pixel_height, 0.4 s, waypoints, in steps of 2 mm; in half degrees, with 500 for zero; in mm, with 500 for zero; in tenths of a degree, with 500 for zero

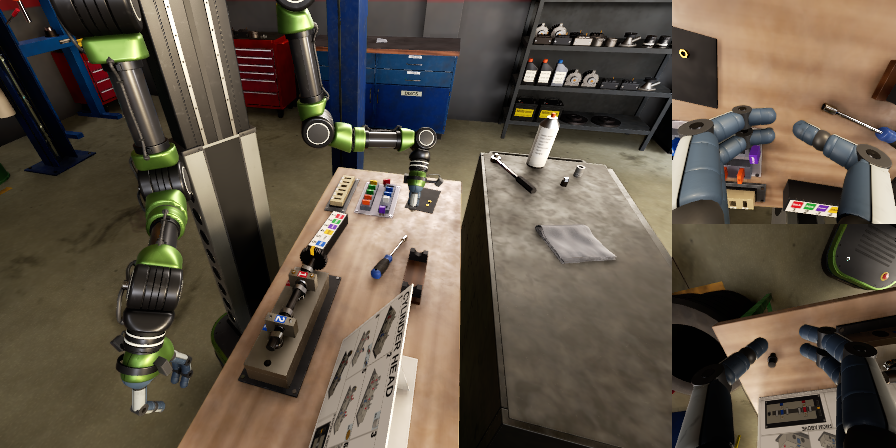R -338 656 322, 0 100 0, 38 -1 93, 35, tips 0 -27 146, 12 25 147, -12 25 147. L 252 714 987, 0 100 1, -26 1 -97, 16, tips 0 17 129, 12 -16 131, -12 -16 130. Base. Camera 1599, -2 62 79, 100 2 0

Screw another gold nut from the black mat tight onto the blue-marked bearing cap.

R168391471500500500501t500500500i500500500m500500500 L422202432500399500499t500499500i500500499m500500500 B500500500
